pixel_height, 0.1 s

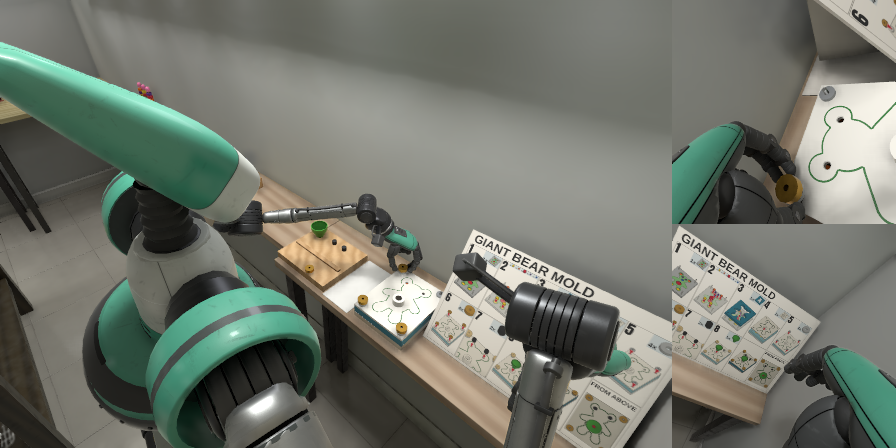R 248 440 259, 0 100 0, 83 0 55, 96, tips 15 -12 123, 21 106 124, 4 106 125, -13 107 122, -28 104 102. L 166 743 779, -1 100 0, -100 -1 -1, 27, tips 16 -27 125, 24 -69 125, 6 -69 125, -10 -40 59, -22 -40 53. Base. Camera 810, -2 60 80, 100 3 0

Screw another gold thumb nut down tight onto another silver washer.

R545375369 L402266066501442499502t500502500i500500500m500500500r500500502l501500502 B500500500
